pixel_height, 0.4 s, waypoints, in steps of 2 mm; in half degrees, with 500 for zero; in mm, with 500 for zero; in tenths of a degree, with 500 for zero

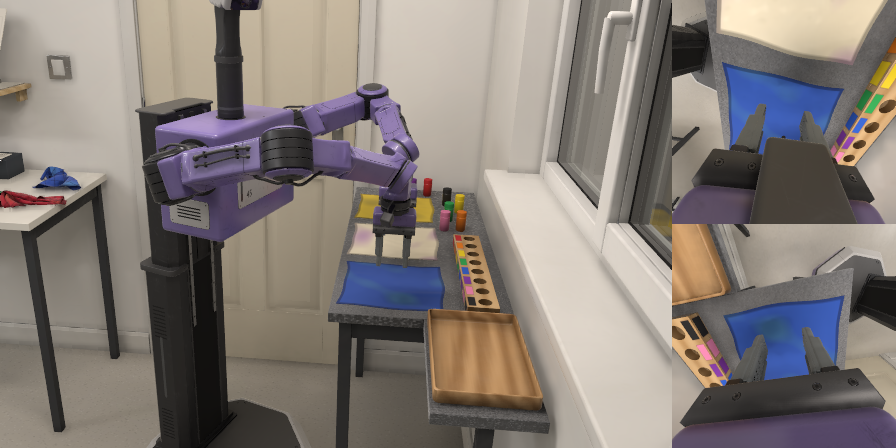R 143 603 1353, 0 100 0, -99 0 10, 50. L 169 603 1545, 0 100 1, 99 0 -11, 50. Base. Camera 1515, 1 36 93, 100 -2 0

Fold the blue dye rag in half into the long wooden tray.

R389298406 L393264407500500500500
